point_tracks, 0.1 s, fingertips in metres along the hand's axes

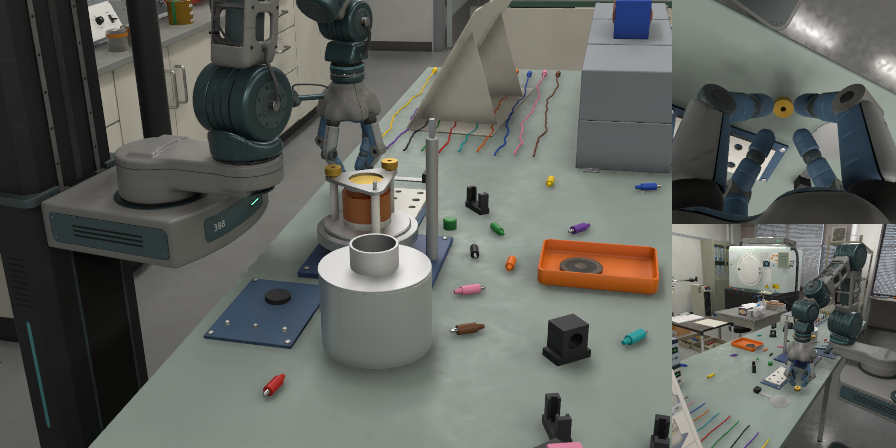R 27 -101 1577, 4 92 38, 60 -33 73, 35, tips 0 -27 157, 27 0 157, 0 27 158, -27 0 157. Base. Camera 567, -4 -92 -39
0: (347.4, 101.3, 1.531)
1: (340.7, 171.1, 1.557)
2: (358.9, 162.4, 1.597)
3 thumb: (0.000, -0.027, 0.157)
4 index: (0.027, 0.000, 0.157)
5 middle: (0.000, 0.027, 0.158)
6 ring: (-0.027, 0.000, 0.157)
base: (0.000, 0.000, 0.000)

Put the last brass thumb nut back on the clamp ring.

0: (347.5, 103.9, 1.533)
1: (340.8, 173.6, 1.559)
2: (358.9, 164.9, 1.599)
